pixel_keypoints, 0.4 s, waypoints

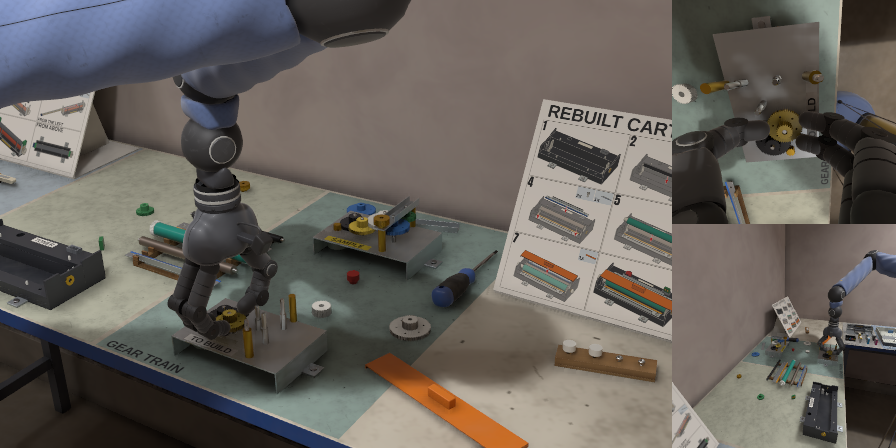R -145 133 1285, 4 90 44, -67 35 -65, 32, tips 0 -28 159, 15 27 161, -15 26 161. Base. Camera 727, -4 -90 -44

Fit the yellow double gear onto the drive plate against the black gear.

R386531501404638498384654505t500509495i500492497m500493497 B500500500
